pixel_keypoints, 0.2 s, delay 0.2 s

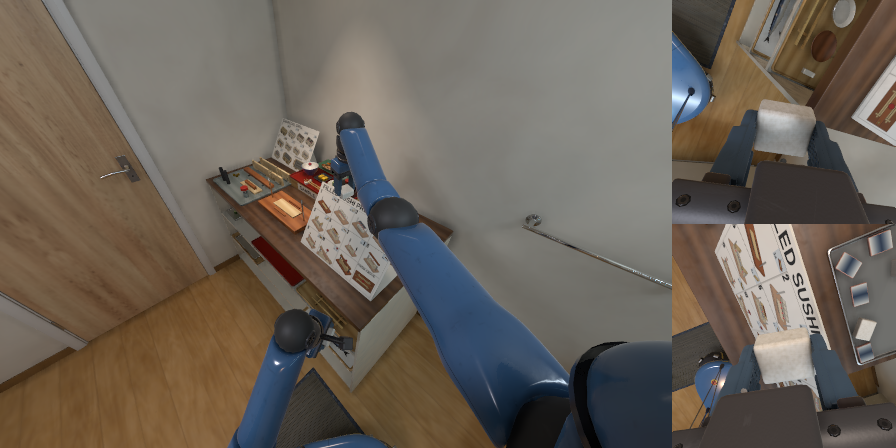R 31 -125 791, -4 65 76, 83 -39 38, 49. L -34 305 620, 20 46 86, 42 -84 35, 49. Base. Head -9 41. Camera 1569, 0 -76 -65

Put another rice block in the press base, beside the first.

R511402501502450503514442498 L475660500492646498482679503 B497514496
